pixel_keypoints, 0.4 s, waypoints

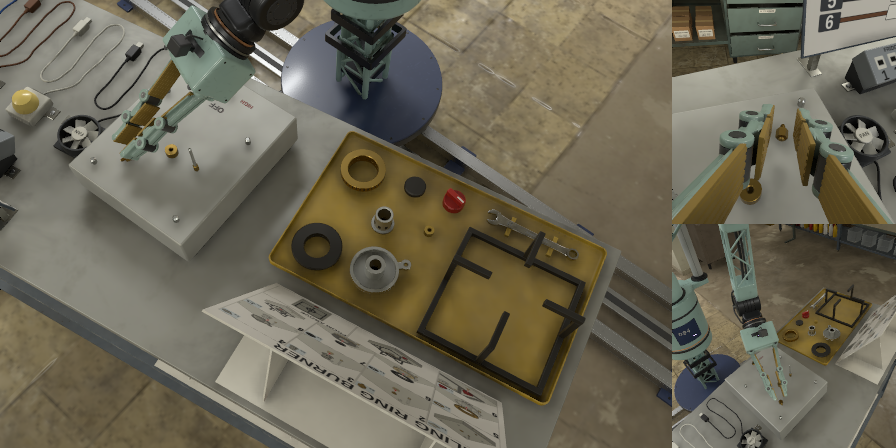R -342 -141 1078, -71 61 35, -50 -79 36, 24. Camera 1833, 2 -43 -90

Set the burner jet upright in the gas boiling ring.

R339315516300400515291371515
